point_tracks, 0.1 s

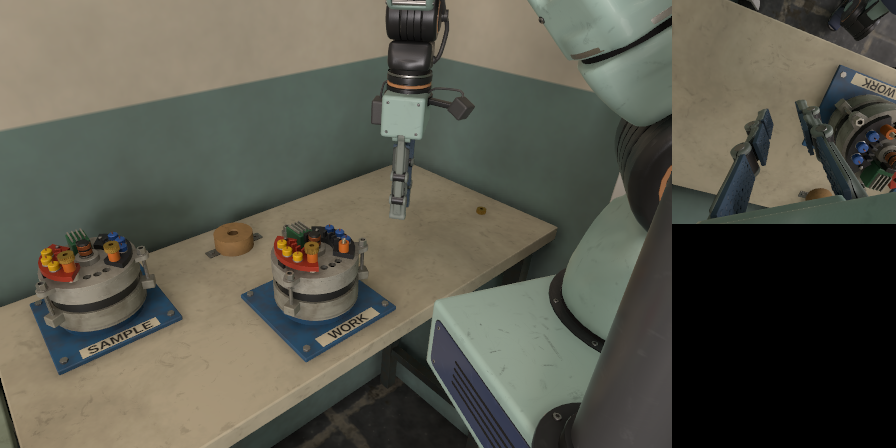R 105 -39 794, 0 86 51, -27 49 -83, 33. Base. Camera 513, 0 -86 -52
0: (404.7, 128.4, 0.733)
1: (402.0, 192.0, 0.816)
2: (396.6, 206.7, 0.772)
base: (0.000, 0.000, 0.000)

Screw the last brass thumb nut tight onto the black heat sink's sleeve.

0: (426.8, 129.0, 0.773)
1: (417.4, 188.9, 0.858)
2: (422.3, 203.4, 0.813)
